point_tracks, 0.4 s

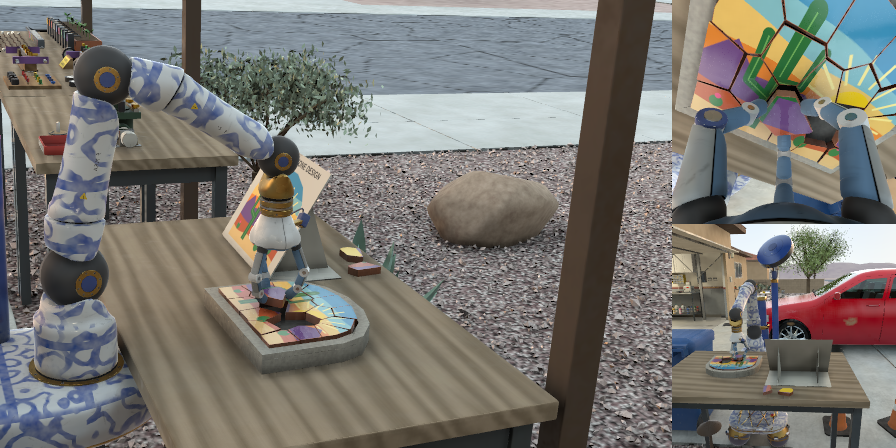R -116 122 1732, -6 95 30, 47 29 -83, 43, tips 0 -30 146, 25 14 146, -26 15 146. Base. Camera 709, 6 -95 -30
0: (274.4, 227.3, 1.696)
1: (264.7, 283.7, 1.758)
2: (279.0, 295.9, 1.705)
3: (0.000, -0.030, 0.146)
4: (0.025, 0.014, 0.146)
5: (-0.026, 0.015, 0.146)
base: (0.000, 0.000, 0.000)

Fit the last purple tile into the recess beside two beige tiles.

0: (277.0, 229.1, 1.689)
1: (266.9, 284.6, 1.751)
2: (277.8, 295.6, 1.712)
3: (0.000, -0.013, 0.139)
4: (0.006, 0.002, 0.137)
5: (-0.006, 0.002, 0.136)
